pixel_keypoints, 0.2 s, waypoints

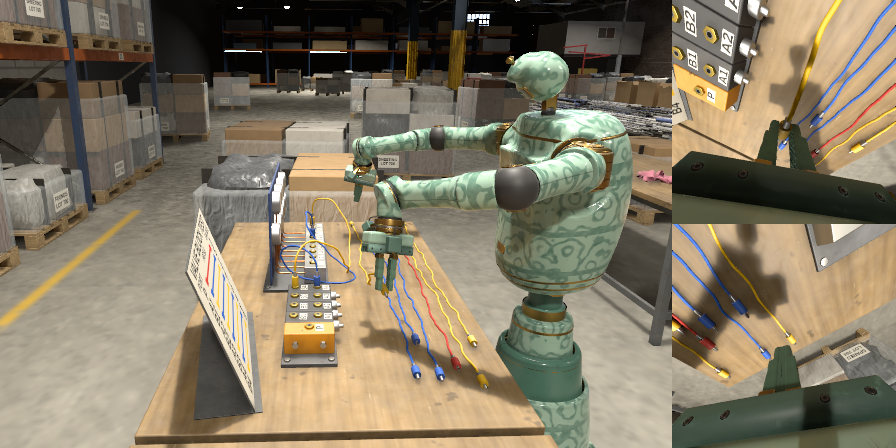R 79 -97 1998, -11 81 57, -97 -22 13, 0. L 110 141 1225, -9 100 -3, 95 9 30, 15. Base. Camera 610, 1 -96 -28

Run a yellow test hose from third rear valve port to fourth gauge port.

R523418506523461506514458507 L551512501551591498543590502 B500500500
